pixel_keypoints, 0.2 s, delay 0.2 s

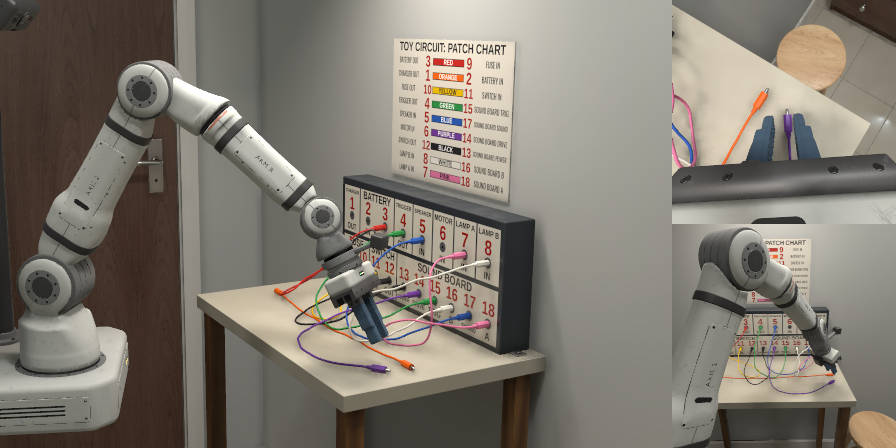R 72 191 1663, 44 90 -3, -42 18 -89, 21. Base. Camera 592, 1 -98 -20

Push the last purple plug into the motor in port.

R510572500545660500535670500 B500500500
